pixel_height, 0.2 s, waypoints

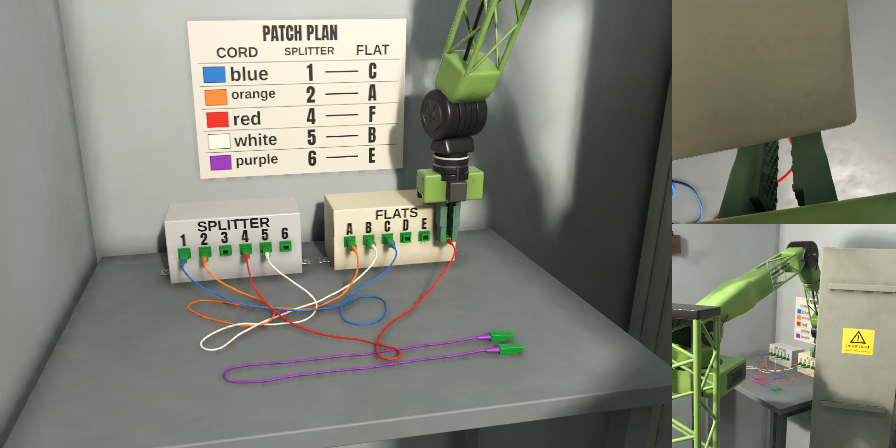R 203 393 1048, 0 100 0, 98 0 18, 11. Base. Camera 444, 0 32 95, 100 1 0

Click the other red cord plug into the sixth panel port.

R446242051500500500515 B500500500
